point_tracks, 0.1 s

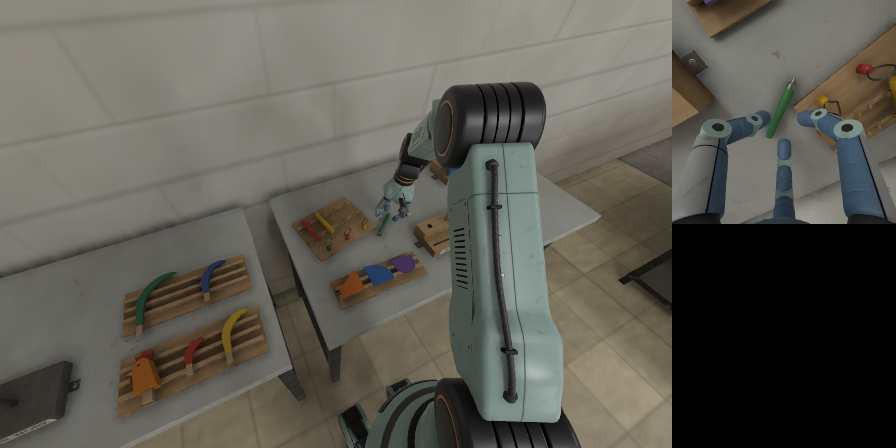R 172 -33 869, -14 63 76, -83 -49 25, 36, tips 0 -26 147, 22 13 147, -22 13 147. Base. Camera 720, 0 -65 -76
0: (398.9, 186.2, 0.778)
1: (394.5, 217.0, 0.862)
2: (379.6, 208.8, 0.876)
3: (0.000, -0.026, 0.147)
4: (0.022, 0.013, 0.147)
5: (-0.022, 0.013, 0.147)
base: (0.000, 0.000, 0.000)

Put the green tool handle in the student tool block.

0: (389.3, 189.5, 0.792)
1: (390.8, 218.7, 0.877)
2: (375.2, 212.8, 0.892)
